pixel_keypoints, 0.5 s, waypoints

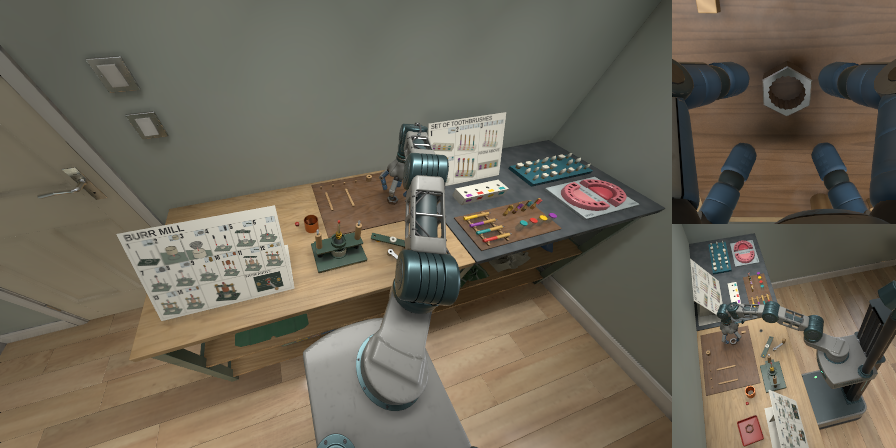R 265 -151 998, 0 64 77, -88 -37 31, 73, tips 0 -46 157, 46 0 157, 0 46 158, -46 0 157. Base. Head -15 50. Camera 1562, 0 -64 -76

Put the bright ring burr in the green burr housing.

R562426527564461526548452522t500505500i494500500m500493500r505500500 B500500500
